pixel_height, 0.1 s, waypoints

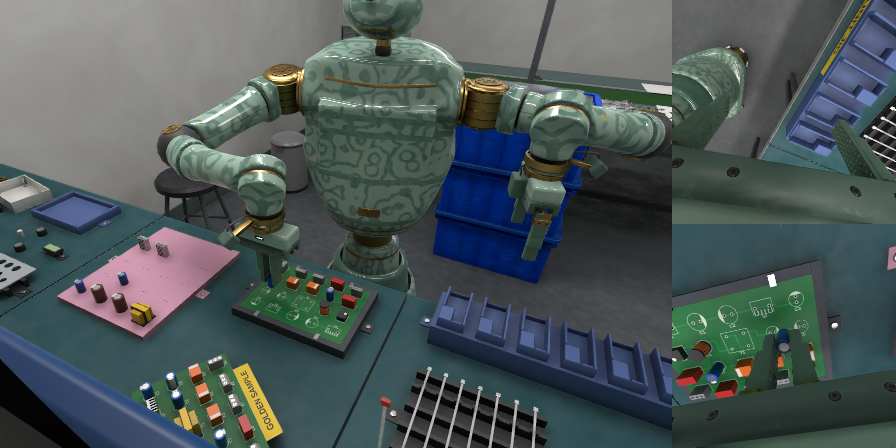R -119 514 609, 0 100 0, -90 -1 43, 15. L 346 404 605, 0 100 1, -21 1 -98, 110. Base. Camera 574, 1 54 84, 100 -2 0

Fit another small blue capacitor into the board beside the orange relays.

R278278053500500499495 L522233171 B500500500
